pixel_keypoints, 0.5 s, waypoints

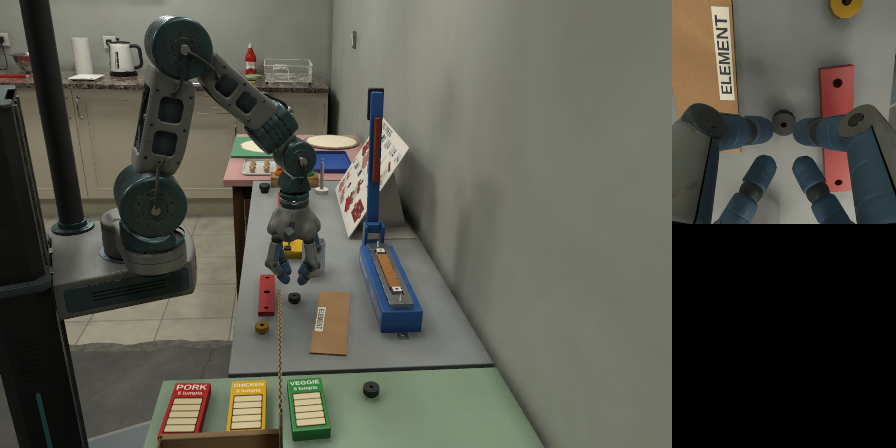R -90 107 1129, -3 92 39, -69 -30 65, 30, tips 0 -25 156, 23 0 156, 0 24 155, -23 0 156. Base. Camera 608, 3 -92 -39

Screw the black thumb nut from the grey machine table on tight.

R458511508466594506449579510t500497501i505500502m500505502r495500502 B500500500
